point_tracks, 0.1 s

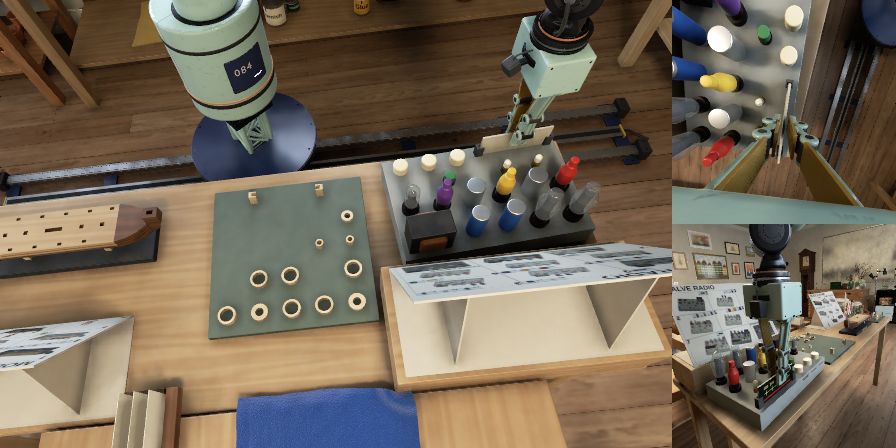R 380 -191 940, 8 47 88, -15 -87 48, 14. Base. Camera 880, -8 -47 -88
0: (535.0, 89.1, 0.835)
1: (519.9, 137.5, 0.932)
2: (514.4, 125.0, 0.948)
base: (0.000, 0.000, 0.000)

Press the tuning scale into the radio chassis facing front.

0: (539.8, 77.7, 0.810)
1: (523.9, 128.7, 0.908)
2: (518.1, 116.0, 0.924)
